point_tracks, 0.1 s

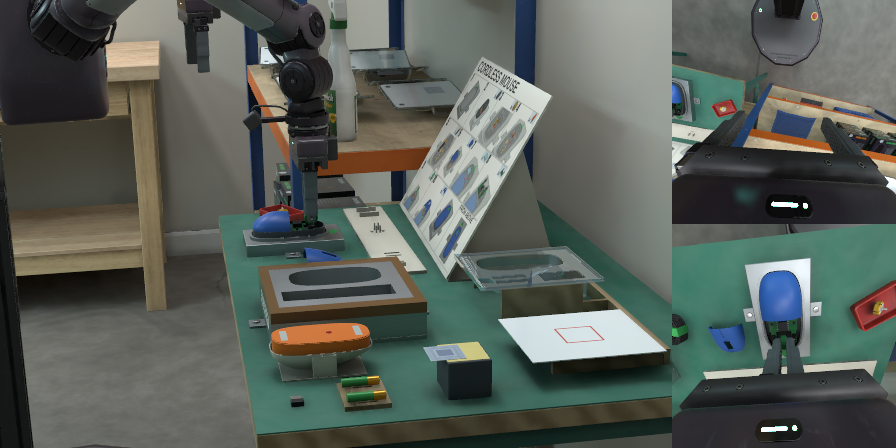R -42 -27 1798, 3 96 27, -15 -27 95, 7. L -254 -298 2057, 3 96 28, -28 -26 92, 110. Base. Camera 535, -3 -96 -28
0: (306.5, 132.5, 1.766)
1: (310.1, 208.1, 1.786)
2: (308.0, 203.9, 1.811)
10: (192.6, -5.9, 2.024)
11: (190.8, 56.2, 2.117)
12: (202.8, 65.1, 1.997)
base: (0.000, 0.000, 0.000)

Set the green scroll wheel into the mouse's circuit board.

0: (306.8, 134.4, 1.766)
1: (310.2, 209.8, 1.787)
2: (308.4, 206.0, 1.810)
10: (192.7, -5.8, 2.024)
11: (190.9, 56.2, 2.117)
12: (203.0, 65.2, 1.998)
